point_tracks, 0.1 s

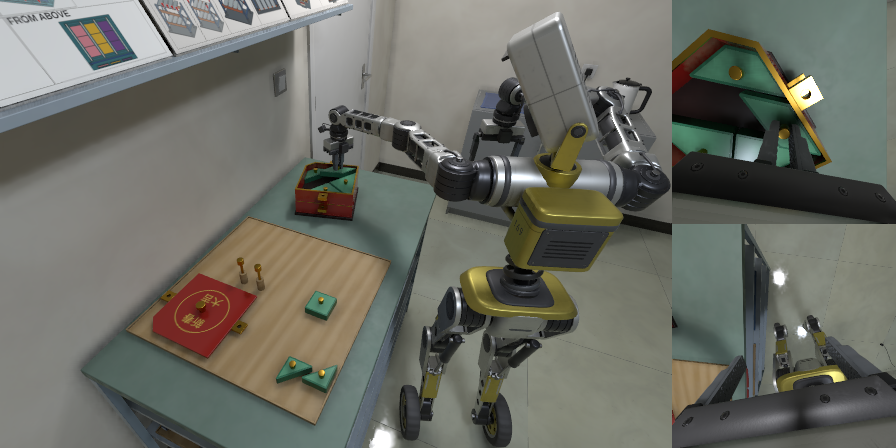R 479 -196 1085, -2 78 62, 100 5 -4, 110. L 8 -230 1405, -2 79 62, 81 -35 47, 15. Base. Camera 1664, 2 -78 -62
0: (502.8, 121.8, 1.011)
1: (469.2, 158.3, 1.088)
2: (512.0, 160.3, 1.083)
10: (337.7, 137.3, 1.331)
11: (340.5, 164.2, 1.413)
12: (333.5, 166.6, 1.397)
base: (0.000, 0.000, 0.000)

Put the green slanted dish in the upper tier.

0: (502.8, 121.8, 1.011)
1: (469.2, 158.3, 1.087)
2: (512.1, 160.3, 1.083)
10: (337.7, 140.1, 1.339)
11: (339.1, 167.3, 1.418)
12: (335.1, 168.7, 1.408)
